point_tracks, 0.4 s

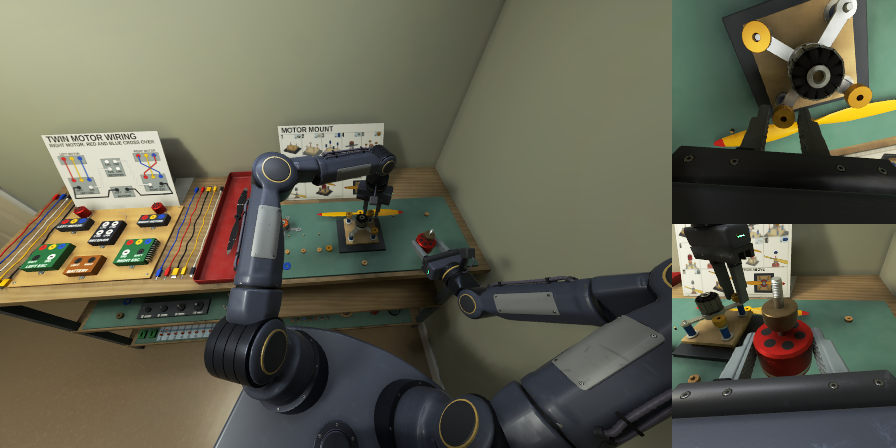R 277 57 699, -26 -57 78, 96 -21 17, 57. L 128 -44 817, 0 62 78, -95 -24 18, 31. Base. Head 20 52. Camera 717, 0 -62 -79
0: (449.1, 269.4, 0.606)
1: (412.5, 244.2, 0.693)
2: (434.6, 238.5, 0.706)
10: (374.7, 186.3, 0.723)
11: (363.2, 209.3, 0.821)
12: (376.9, 212.5, 0.812)
base: (0.000, 0.000, 0.000)
head: (0.352, 0.901)

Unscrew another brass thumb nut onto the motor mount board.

0: (449.3, 269.4, 0.605)
1: (414.1, 243.8, 0.693)
2: (433.4, 238.8, 0.704)
10: (374.6, 186.2, 0.723)
11: (367.4, 210.0, 0.819)
12: (372.7, 211.7, 0.814)
head: (0.350, 0.901)
